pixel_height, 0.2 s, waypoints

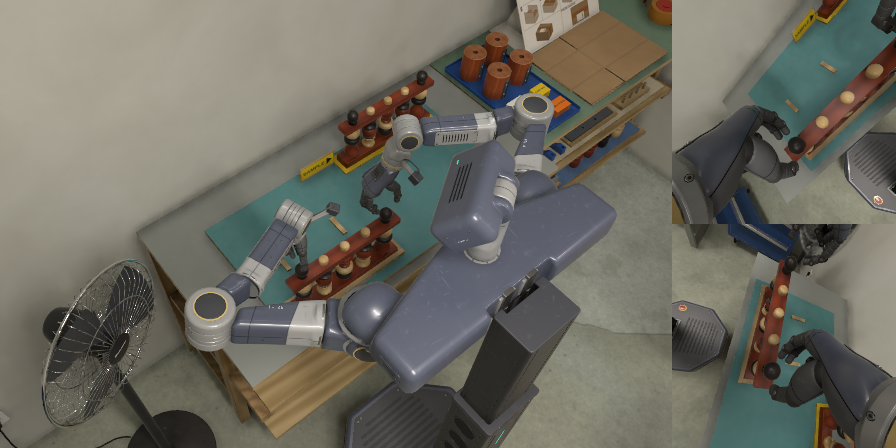R 140 1383 1032, 30 95 7, -90 31 -30, 43, tips 15 18 125, 24 76 125, 6 76 125, -10 40 66, -22 39 60. L -79 1379 859, 18 94 -28, 40 -33 -85, 44, tips 15 -17 125, 23 -76 125, 6 -76 126, -10 -40 66, -21 -39 60. Base. Camera 1650, 1 82 57, 100 -1 0

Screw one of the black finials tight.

R385204263504493498499t500499500i500499500m500500500r500500499l500500499 L300259263498495503501t500500500i500500500m500500500r500500500l500500500 B500500499
